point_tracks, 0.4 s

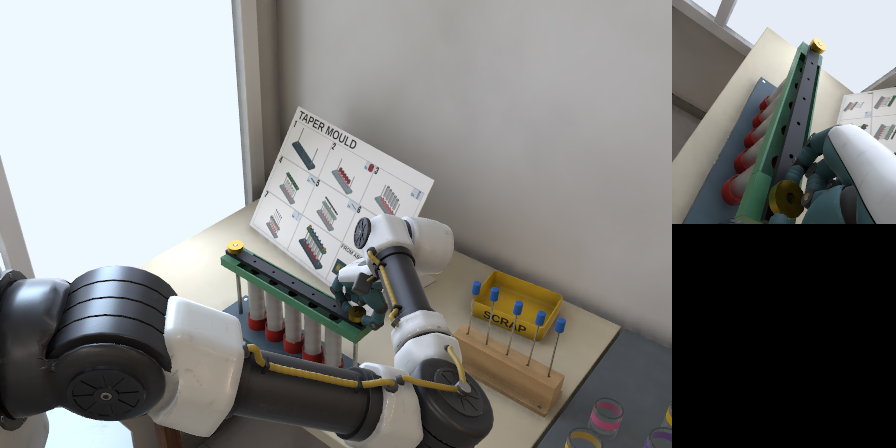R 36 155 1155, -1 83 55, -69 -41 59, 12, tips 17 28 106, 18 67 107, 7 44 68, -10 40 60, -21 40 54. Base. Camera 1729, 1 -83 -56
0: (359.5, 259.2, 1.088)
1: (364.2, 323.2, 1.145)
2: (350.0, 313.5, 1.165)
3: (0.017, 0.028, 0.106)
4: (0.018, 0.067, 0.107)
5: (0.007, 0.044, 0.068)
6: (-0.010, 0.040, 0.060)
7: (-0.021, 0.040, 0.054)
base: (0.000, 0.000, 0.000)

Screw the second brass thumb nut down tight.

0: (359.8, 260.2, 1.088)
1: (358.2, 323.2, 1.146)
2: (356.1, 315.0, 1.163)
3: (0.018, 0.033, 0.104)
4: (0.019, 0.062, 0.106)
5: (0.007, 0.044, 0.064)
6: (-0.010, 0.041, 0.057)
7: (-0.021, 0.041, 0.052)
